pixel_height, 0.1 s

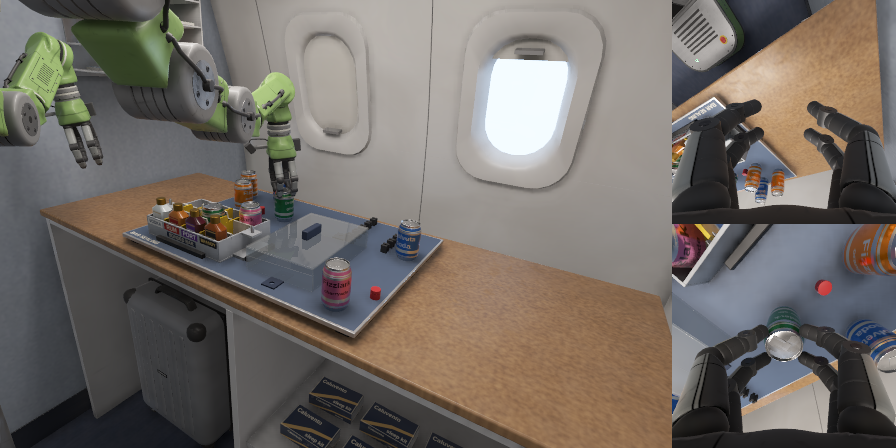R -124 324 1019, 8 100 3, -35 0 94, 33, tips 19 -24 146, 18 25 146, -18 25 146, -18 -24 146. L -629 263 1011, 16 98 8, -46 0 89, 51, tips 18 33 147, 18 -33 147, -18 -32 147, -18 33 147. Base. Camera 435, 2 38 93, 100 -5 0

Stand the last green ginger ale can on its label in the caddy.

R283186117500499500485t500509497i500484495m500483495r500516495 L090157172500500500501t500500500i500500500m500500500r500500500 B500500500
